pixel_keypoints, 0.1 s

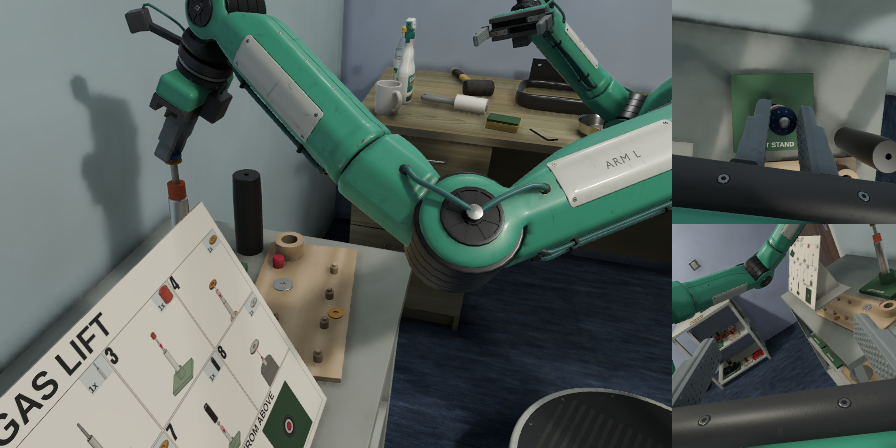R 333 -367 1055, -48 49 -73, -83 0 55, 110. L -227 -106 749, -48 68 56, 30 -47 83, 22. Camera 549, 4 -86 -50

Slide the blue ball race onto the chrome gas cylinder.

R684196500705206500637225500 L366281503343382500329396507
